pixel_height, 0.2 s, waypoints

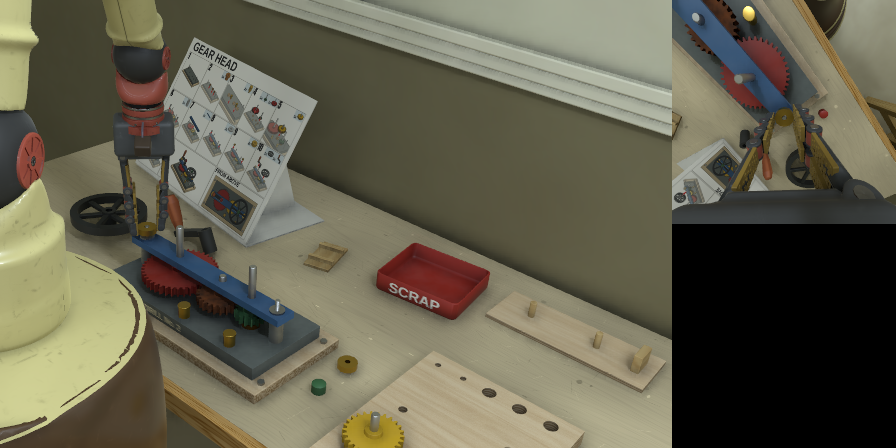R -257 696 1229, 0 100 0, -98 0 -22, 30. Base. Camera 823, 4 48 87, 100 -8 0

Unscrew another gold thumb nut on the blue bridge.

R145218127500397501492 B500500500
